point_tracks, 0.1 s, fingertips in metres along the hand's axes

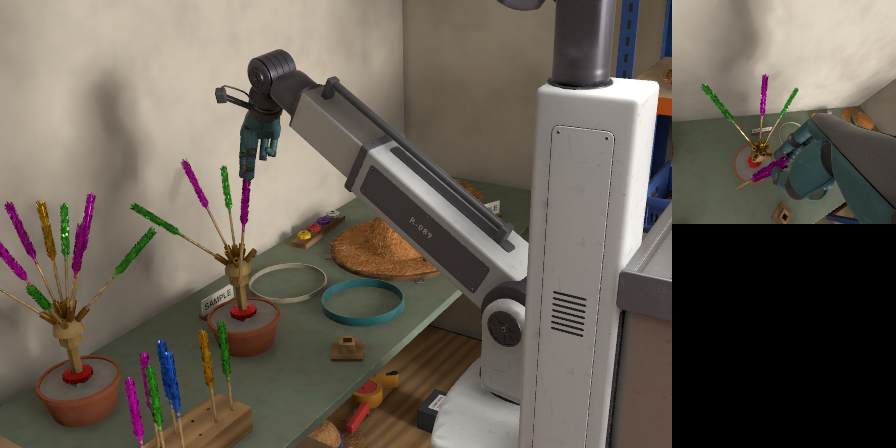R -174 -100 1535, -12 98 17, -19 -20 96, 8, tips 15 36 122, 24 60 122, 7 59 123, -9 30 73, -18 31 65. Base. Camera 1696, -5 -92 -40
0: (252.8, 111.1, 1.514)
1: (247.2, 173.0, 1.521)
2: (246.1, 171.1, 1.548)
3 thumb: (0.015, 0.036, 0.122)
4 index: (0.024, 0.060, 0.122)
5 middle: (0.007, 0.059, 0.123)
6 ring: (-0.009, 0.030, 0.073)
7 little: (-0.018, 0.031, 0.065)
base: (0.000, 0.000, 0.000)

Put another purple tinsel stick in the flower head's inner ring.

0: (266.4, 96.7, 1.554)
1: (260.3, 156.9, 1.561)
2: (259.3, 155.8, 1.585)
3 thumb: (0.014, 0.038, 0.121)
4 index: (0.024, 0.060, 0.123)
5 middle: (0.007, 0.056, 0.122)
6 ring: (-0.009, 0.030, 0.072)
7 little: (-0.017, 0.032, 0.066)
